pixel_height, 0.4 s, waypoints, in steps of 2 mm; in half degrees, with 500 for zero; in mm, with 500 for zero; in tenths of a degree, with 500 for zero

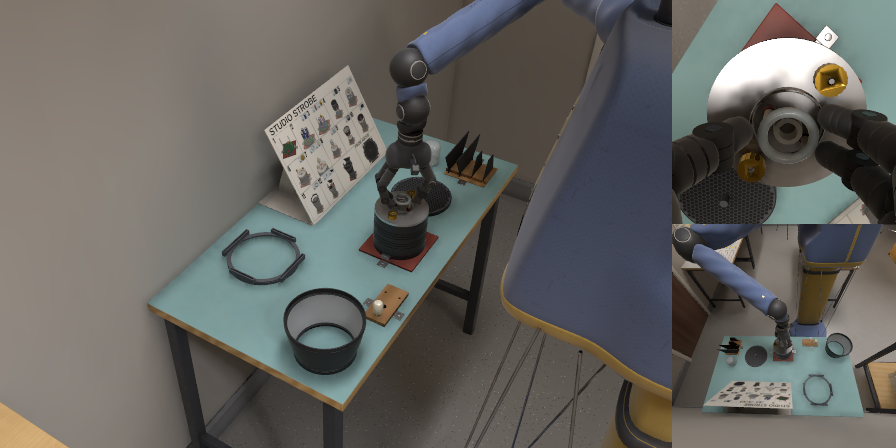R 176 1146 1455, -2 100 1, -100 -2 -7, 47, tips 0 -35 177, 15 34 178, -15 36 178. Base. Camera 2070, 0 65 76, 100 0 0

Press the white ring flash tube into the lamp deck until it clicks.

R403191469499500499501t500499500i500500500m500499500 B500500500
